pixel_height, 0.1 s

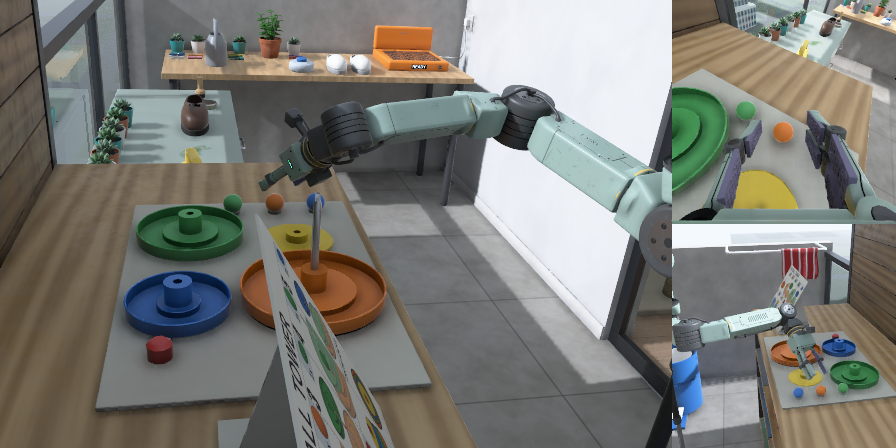R -75 453 1168, -44 60 66, 76 -13 63, 56. Base. Camera 543, 3 42 91, 100 -6 0

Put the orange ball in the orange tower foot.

R277188064500500500500
